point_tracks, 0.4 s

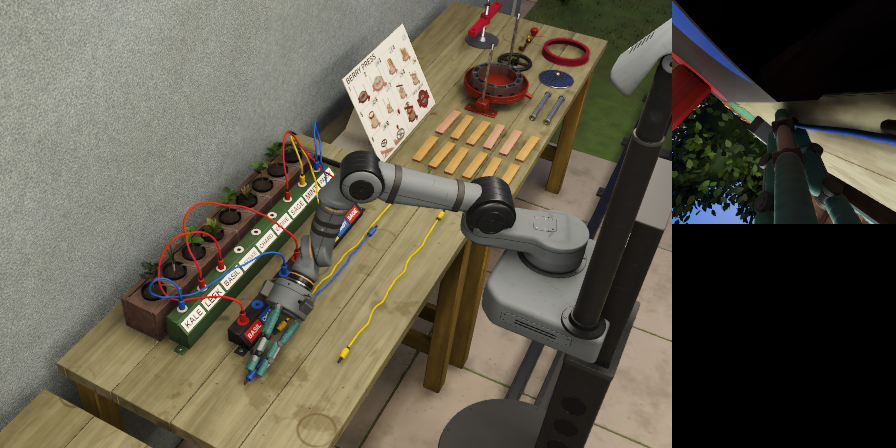R -178 314 1761, -45 85 -26, 21 39 90, 18. Base. Camera 1417, 3 -75 -66
0: (279.7, 317.5, 1.793)
1: (251.3, 363.7, 1.744)
2: (256.6, 367.7, 1.778)
base: (0.000, 0.000, 0.000)

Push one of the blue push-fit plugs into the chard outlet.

0: (278.5, 318.6, 1.794)
1: (250.8, 365.3, 1.751)
2: (254.5, 368.0, 1.774)
